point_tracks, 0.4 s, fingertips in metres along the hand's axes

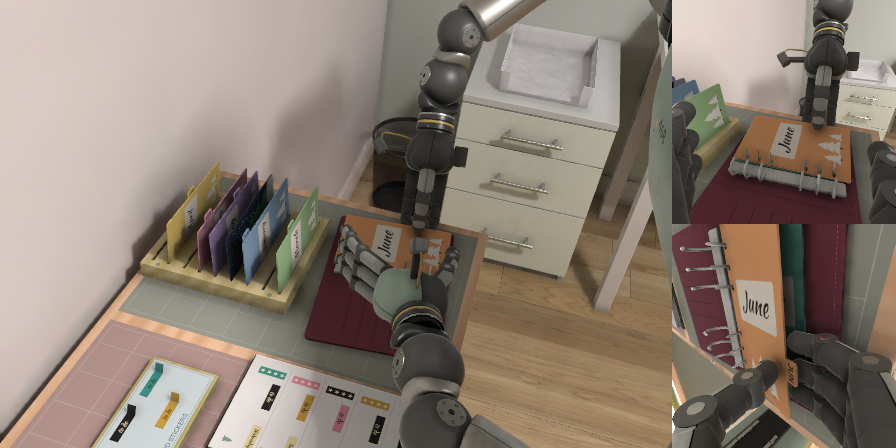R 133 -1 1136, -17 99 -3, 11 5 99, 7, tips 0 -13 144, 23 12 147, 0 12 146, -23 12 147. L 86 38 966, -6 -51 86, 99 8 12, 126, tips 0 76 145, 23 -74 147, 0 -74 147, -23 -74 147. Base. Camera 747, 6 -77 -63
0: (430.5, 148.9, 1.140)
1: (418.2, 222.0, 1.123)
2: (418.1, 222.8, 1.150)
3 thumb: (0.000, -0.013, 0.144)
4 index: (0.023, 0.012, 0.147)
5 middle: (0.000, 0.012, 0.146)
6 ring: (-0.023, 0.012, 0.147)
10: (411.3, 304.6, 0.863)
11: (449.9, 255.0, 0.974)
12: (344.9, 247.0, 0.957)
13 thumb: (0.000, 0.076, 0.145)
14 index: (0.023, -0.074, 0.147)
15 middle: (0.000, -0.074, 0.147)
16 ring: (-0.023, -0.074, 0.147)
base: (0.000, 0.000, 0.000)

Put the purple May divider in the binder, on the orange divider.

0: (430.4, 133.5, 1.130)
1: (415.5, 207.8, 1.132)
2: (416.9, 206.8, 1.158)
5 middle: (0.000, 0.011, 0.146)
6 ring: (-0.023, 0.011, 0.147)
10: (411.6, 304.3, 0.863)
11: (450.2, 254.7, 0.975)
12: (345.2, 246.8, 0.958)
